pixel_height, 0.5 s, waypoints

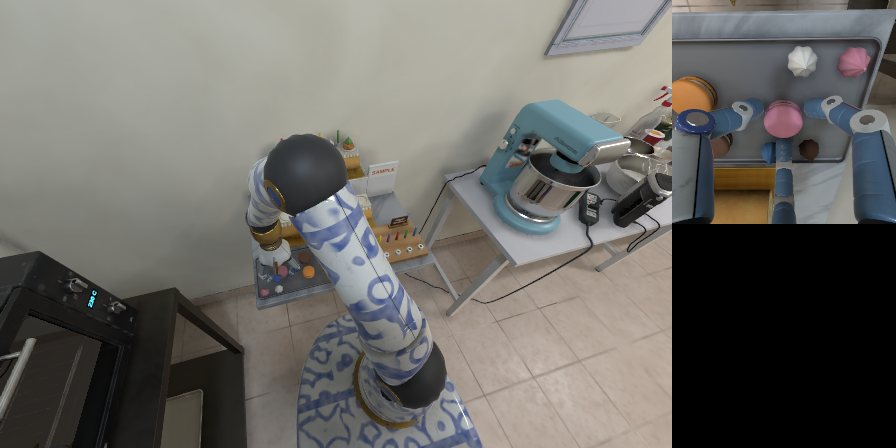R -171 700 380, 0 100 0, -96 0 27, 45, tips 0 -30 147, 26 15 146, -27 15 147. Base. Head -14 51. Camera 723, 0 78 63, 100 0 0

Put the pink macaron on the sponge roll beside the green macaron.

R280269024500500499474t500511500i491495500m511494499 E501500
